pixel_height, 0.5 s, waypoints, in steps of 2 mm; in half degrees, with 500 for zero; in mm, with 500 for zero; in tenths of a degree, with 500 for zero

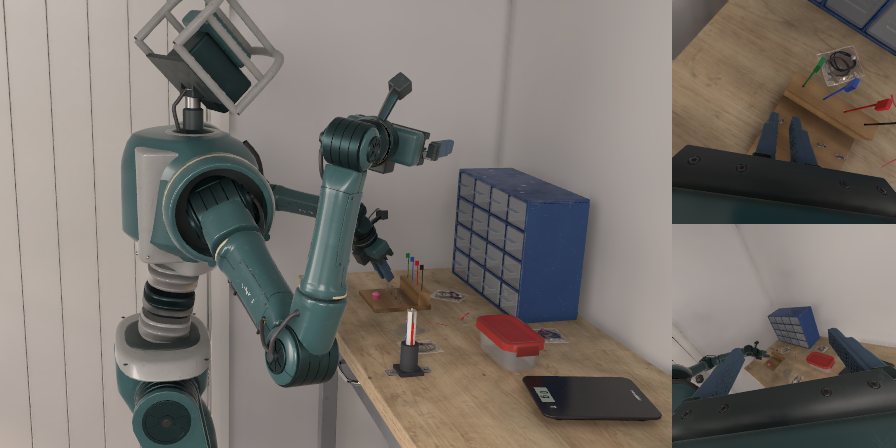R 118 175 1226, 45 7 89, 88 15 -46, 110. L 149 639 1984, 46 82 33, 57 1 -82, 16. Base. Camera 1576, 1 25 97, 100 -3 0

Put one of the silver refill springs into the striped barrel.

L387277464500500500500 B500500500
